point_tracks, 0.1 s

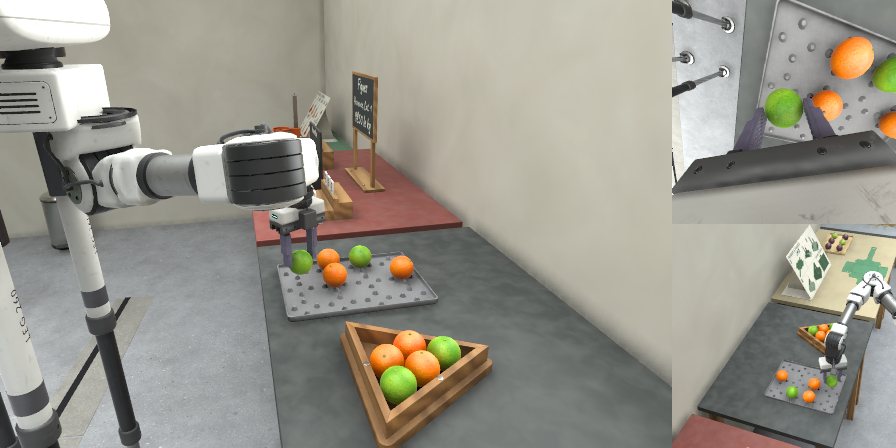R -78 70 1015, 2 93 37, 75 -26 60, 52. Base. Camera 1325, -2 -93 -37
0: (296.0, 202.6, 0.971)
1: (285.2, 260.5, 0.994)
2: (312.1, 250.5, 1.037)
base: (0.000, 0.000, 0.000)

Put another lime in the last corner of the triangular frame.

0: (300.9, 187.6, 0.936)
1: (290.0, 247.8, 0.959)
2: (316.8, 238.3, 1.001)
